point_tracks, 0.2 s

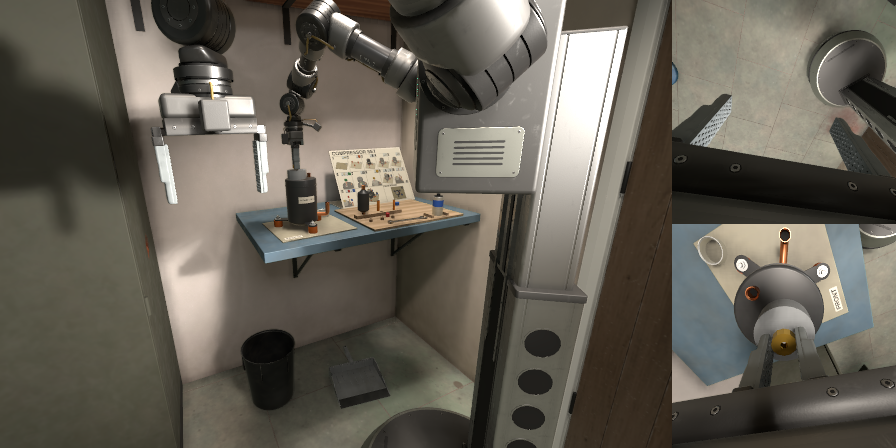R -146 -215 1147, 3 96 28, 26 26 -93, 25. L -163 -49 438, 3 96 29, 86 -17 48, 110. Base. Camera 356, -3 -96 -28
0: (293.0, 130.2, 1.113)
1: (294.3, 163.8, 1.168)
2: (296.1, 164.9, 1.126)
10: (206.2, 95.7, 0.404)
11: (263.6, 182.9, 0.469)
12: (166.6, 193.5, 0.407)
base: (0.000, 0.000, 0.000)

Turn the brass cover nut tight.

0: (293.0, 130.3, 1.113)
1: (294.1, 163.7, 1.173)
2: (296.2, 165.1, 1.121)
10: (206.2, 95.7, 0.404)
11: (263.6, 182.9, 0.469)
12: (166.6, 193.4, 0.407)
